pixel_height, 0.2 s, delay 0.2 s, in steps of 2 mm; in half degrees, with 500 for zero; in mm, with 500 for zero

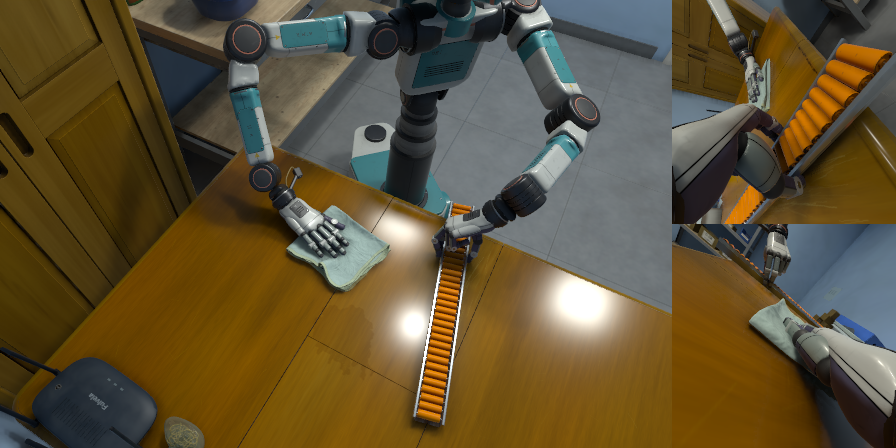R -36 1076 699, 27 93 -25, 70 -37 -61, 26, tips 56 104 74, 27 140 92, 4 150 97, -17 141 93, -40 120 81. L 287 1012 626, -11 91 -39, 96 1 -26, 56, tips 15 -10 123, 24 -81 123, 7 -81 123, -8 -29 63, -17 -31 56. Camera 1791, 0 82 58, 100 0 0

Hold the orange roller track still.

R314223353504465504485t501499501i502494507m505487513r502495505l500500500 L452252390500500500485t499487499i499504500m499511498r500500499l501500501
